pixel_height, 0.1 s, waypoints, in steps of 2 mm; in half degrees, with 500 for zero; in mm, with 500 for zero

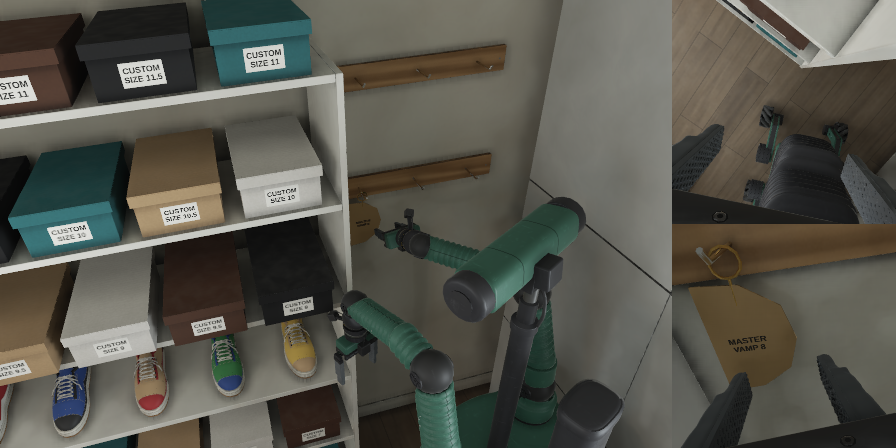R 122 958 1361, -29 38 88, 94 -6 34, 62. L 2 1188 980, 0 100 0, 78 0 62, 110. Camera 2169, -3 56 83, 100 5 0

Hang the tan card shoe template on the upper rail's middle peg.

R382223614511502506500 L356367490500500500500
